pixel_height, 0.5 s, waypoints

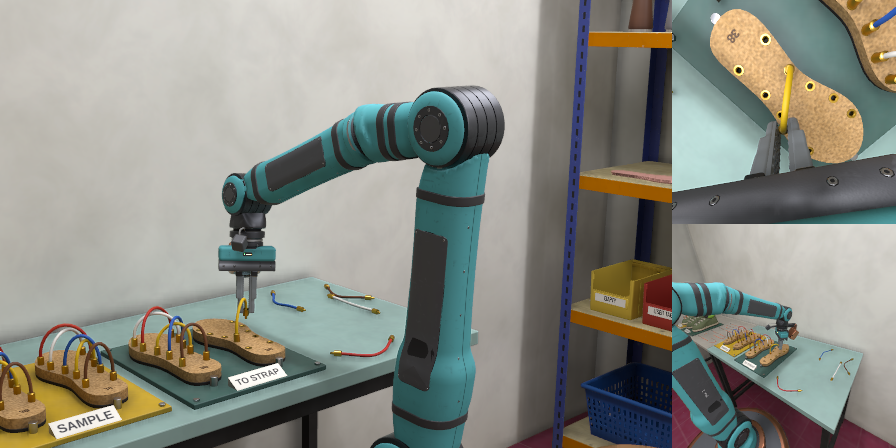R -175 544 1735, -1 99 -17, -99 -4 -14, 10. Camera 627, 0 21 98, 100 -1 0

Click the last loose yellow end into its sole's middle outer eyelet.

R247312070477499497490
